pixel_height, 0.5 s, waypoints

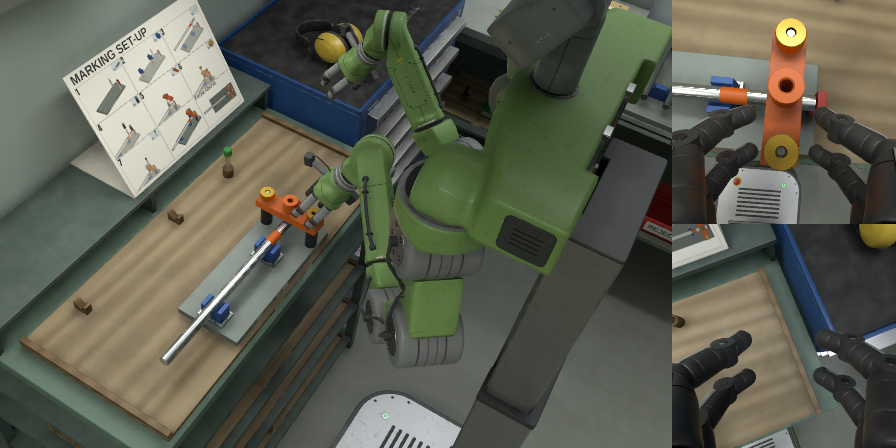R 114 1069 1377, -31 87 38, 78 0 63, 52, tips 19 -34 146, 18 35 147, -18 34 146, -18 -34 146. L 55 1171 1075, -43 87 24, 45 -3 89, 46, tips 19 31 146, 18 -31 147, -18 -31 147, -18 31 146. Base. Camera 1315, 7 75 66, 100 -10 0

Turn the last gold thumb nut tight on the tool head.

R340083246t500500500i500500500m500500500r500500500 L310205152531408465500t500500500m500500500r500500500 B500500500
